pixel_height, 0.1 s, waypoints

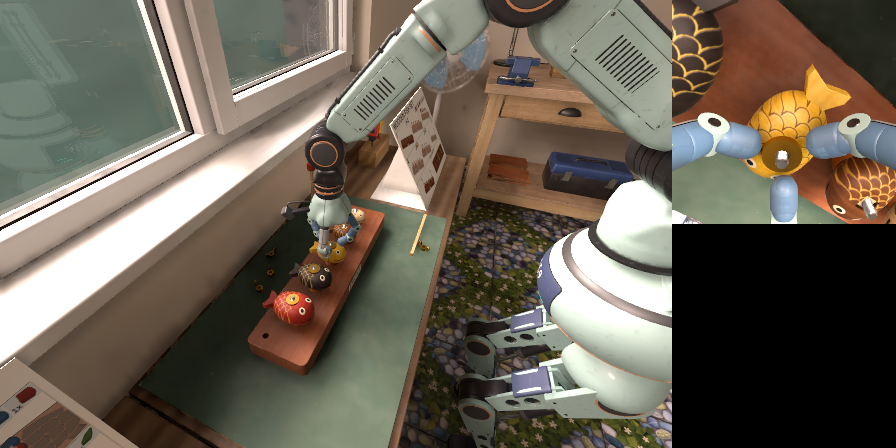R -15 490 527, 1 100 0, 26 0 96, 31, tips 0 -24 133, 21 12 133, -20 12 133. Base. Camera 592, -1 63 78, 100 1 0

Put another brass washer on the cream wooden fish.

R330238122500500500501t500500500i500500500m500500499 B500500500
